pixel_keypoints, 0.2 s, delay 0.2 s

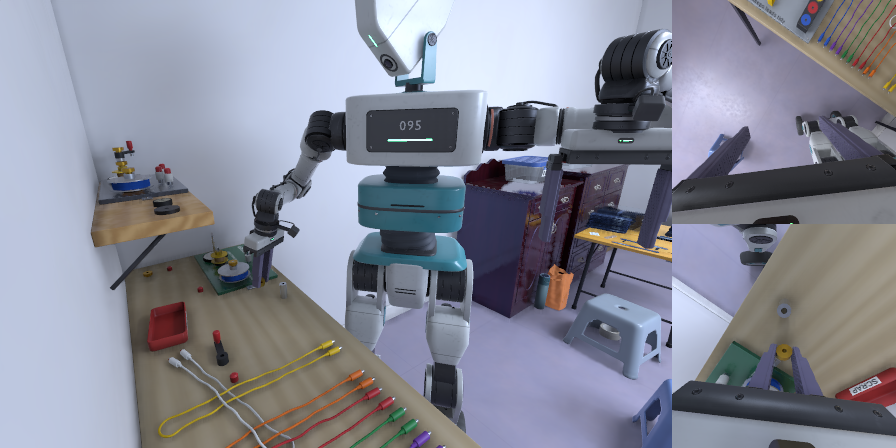R -229 171 985, -18 90 40, -43 30 -85, 28. L 417 19 523, 3 95 32, -96 -6 27, 128. Base. Camera 515, -3 -95 -32

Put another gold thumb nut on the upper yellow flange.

R418519515428570496419578506 L773405500 B500500500
